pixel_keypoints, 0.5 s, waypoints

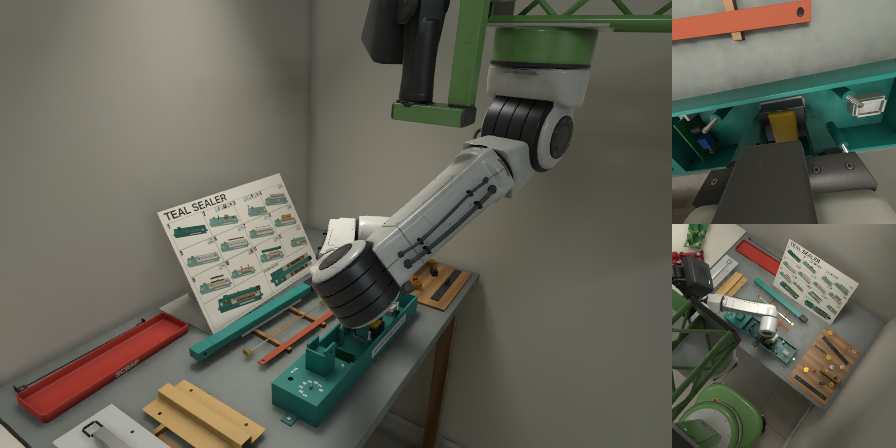R 77 230 1003, -3 93 37, 54 -30 79, 56. Base. Camera 617, 3 -93 -37

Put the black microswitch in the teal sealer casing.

R537579500522664494542635506 B501500500
